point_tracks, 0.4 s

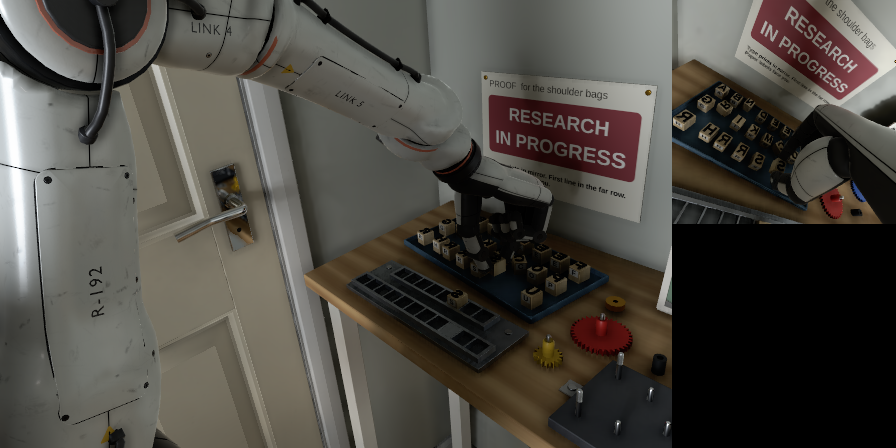R 247 51 797, 15 89 44, 89 -31 33, 6, tips 21 46 176, 22 86 177, 10 61 97, -14 57 87, -30 57 78. Camera 494, -15 -88 -45
0: (494.0, 184.3, 0.744)
1: (488.1, 258.7, 0.792)
2: (501.5, 253.0, 0.801)
3: (0.021, 0.046, 0.176)
4: (0.022, 0.086, 0.177)
5: (0.010, 0.061, 0.097)
6: (-0.014, 0.057, 0.087)
7: (-0.030, 0.057, 0.078)

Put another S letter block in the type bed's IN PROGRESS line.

0: (465.7, 171.7, 0.743)
1: (463.5, 246.3, 0.792)
2: (473.6, 241.8, 0.800)
3: (0.022, 0.057, 0.173)
4: (0.023, 0.076, 0.174)
5: (0.010, 0.061, 0.092)
6: (-0.014, 0.059, 0.081)
7: (-0.030, 0.058, 0.074)
